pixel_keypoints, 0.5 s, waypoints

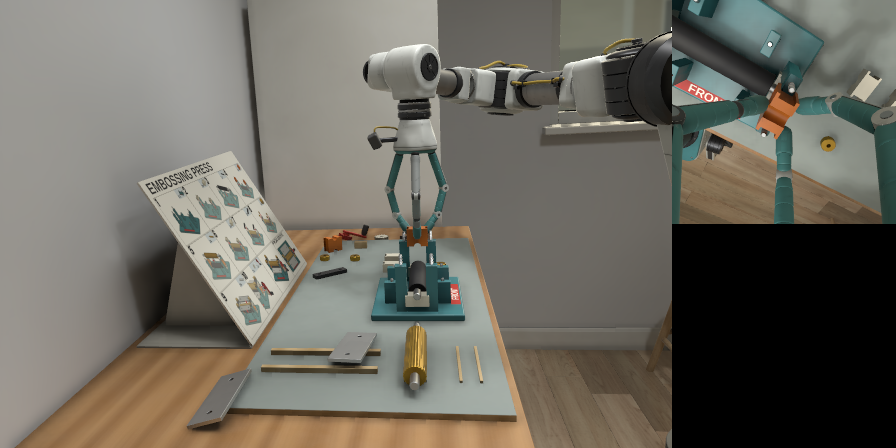R 151 11 1067, 5 98 21, 14 -21 97, 24, tips 0 -21 200, 15 9 199, -14 8 199. Base. Camera 379, -6 -97 -23

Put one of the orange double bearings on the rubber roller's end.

R579431505580529512581523498t500506498i499497499m502496499 B500500500
